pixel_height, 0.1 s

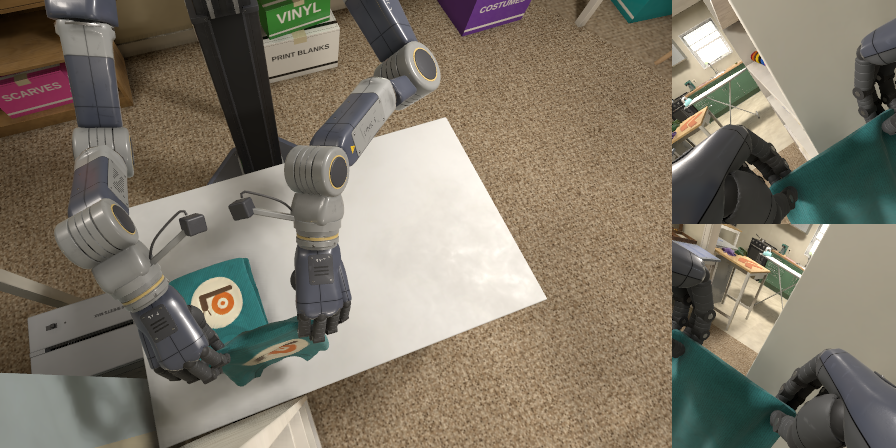R -149 623 49, 29 95 -15, 43 -27 -86, 3, tips 16 43 122, 19 61 126, 4 61 126, -13 53 121, -28 56 109. L -24 622 93, -13 94 -31, -20 28 94, 3, tips 16 -43 121, 20 -61 125, 4 -60 124, -13 -55 122, -28 -57 110. Base. Camera 922, 4 92 38, 100 -4 0

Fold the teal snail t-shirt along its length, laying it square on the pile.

R204354298500500500497t503526487i501481493m501491496r500500500l500500500 L291323299500500500497t502479490i500518493m500507497r500500500l500500500 B500500500
